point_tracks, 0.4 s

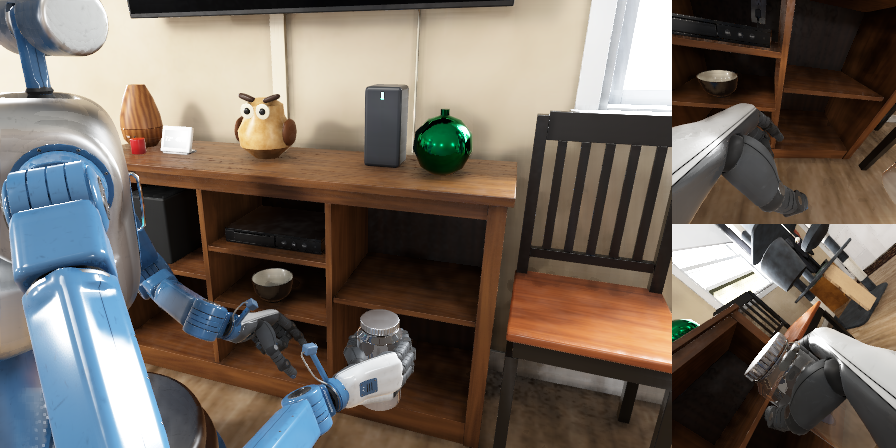R 105 263 1121, 16 -30 94, 98 -2 -18, 64, tips 21 18 176, 30 108 178, 7 98 177, -18 102 172, -39 128 154. L -104 341 1255, 67 73 17, -14 34 -93, 73, tips 21 -2 177, 21 -131 178, 9 -62 106, -14 -57 94, -30 -55 84. Camera 1130, -1 -94 -34
0: (376.0, 366.1, 1.008)
1: (362.3, 335.7, 1.128)
2: (398.5, 336.6, 1.114)
3: (0.021, 0.018, 0.176)
4: (0.030, 0.108, 0.178)
5: (0.007, 0.098, 0.177)
6: (-0.018, 0.102, 0.172)
7: (-0.039, 0.128, 0.154)
10: (263.3, 322.2, 1.235)
11: (291.2, 365.0, 1.211)
12: (298.9, 343.7, 1.298)
13: (0.021, -0.002, 0.177)
14: (0.021, -0.131, 0.178)
15: (0.009, -0.062, 0.106)
16: (-0.014, -0.057, 0.094)
17: (-0.030, -0.055, 0.084)

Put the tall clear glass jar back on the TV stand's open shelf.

0: (395.5, 322.6, 1.075)
1: (387.9, 298.3, 1.195)
2: (415.9, 299.8, 1.177)
3: (0.025, 0.042, 0.174)
4: (0.030, 0.095, 0.177)
5: (0.007, 0.096, 0.177)
6: (-0.018, 0.097, 0.171)
7: (-0.040, 0.128, 0.154)
10: (262.3, 323.3, 1.239)
11: (290.5, 365.8, 1.217)
12: (297.7, 344.5, 1.303)
16: (-0.014, -0.057, 0.093)
